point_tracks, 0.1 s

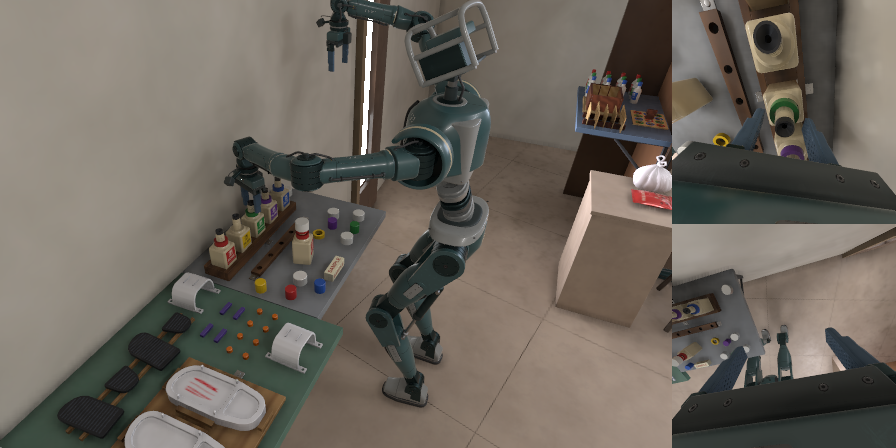R 9 -599 1738, -1 81 58, 42 -52 74, 110. L -279 -62 1542, -1 81 58, -69 -43 58, 54. Base. Camera 985, 1 -81 -58
0: (337.8, 28.8, 1.668)
1: (329.9, 67.5, 1.690)
2: (344.4, 58.1, 1.786)
10: (247.3, 172.6, 1.471)
11: (244.6, 199.8, 1.563)
12: (257.6, 208.8, 1.520)
base: (0.000, 0.000, 0.000)

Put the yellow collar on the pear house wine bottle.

0: (337.8, 28.8, 1.669)
1: (329.9, 67.5, 1.690)
2: (344.4, 58.2, 1.786)
10: (253.5, 167.9, 1.472)
11: (250.2, 195.2, 1.565)
12: (263.9, 204.4, 1.520)
